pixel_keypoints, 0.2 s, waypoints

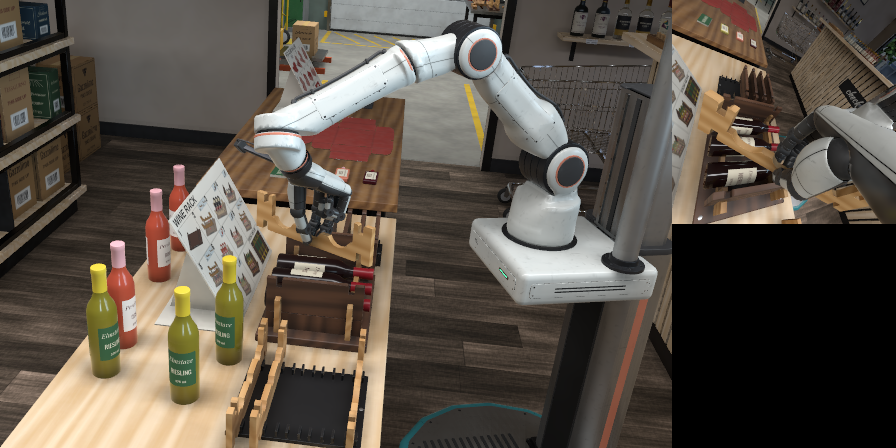R -54 22 1521, -6 91 42, 63 -29 72, 5, tips 20 54 176, 32 81 178, 8 81 177, -14 61 79, -31 59 72. Base. Camera 897, 6 -91 -41

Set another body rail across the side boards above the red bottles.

R472432520465510521472507516t504537483i496478491m499482491r500500500l501500500 B500500500
